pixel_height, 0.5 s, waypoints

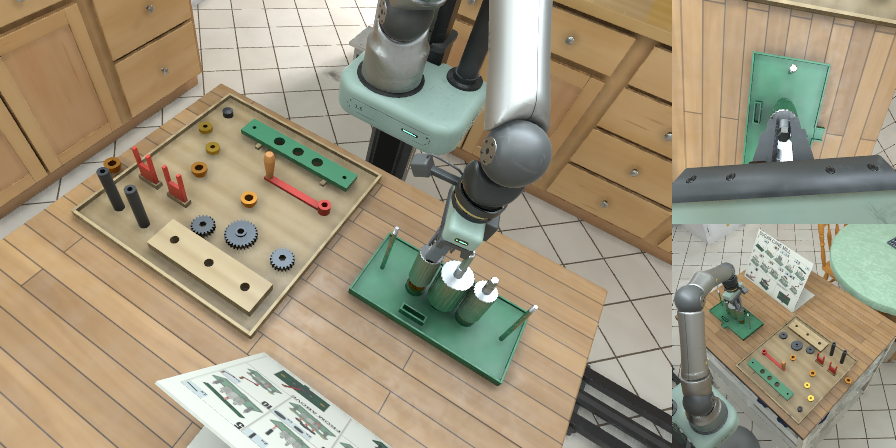R 217 572 378, -13 99 4, 32 0 95, 14. Base. Camera 718, 8 81 58, 99 -10 0

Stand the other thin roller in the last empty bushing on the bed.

R433251136500500500486 B500500500
